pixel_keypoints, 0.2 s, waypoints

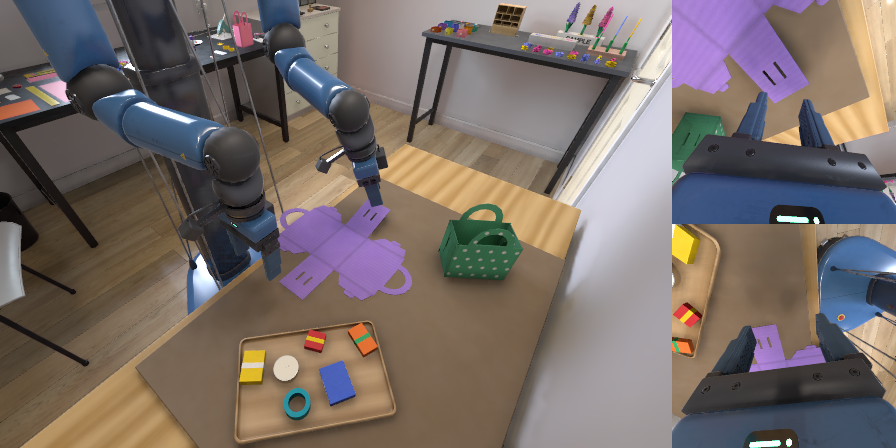R -148 66 593, -2 72 69, -77 -45 45, 80. L 93 -74 756, 30 62 72, -4 -75 66, 43. Base. Camera 552, 2 -72 -69

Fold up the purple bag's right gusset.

R452502552476588547440548543 L551382560548445524544454556
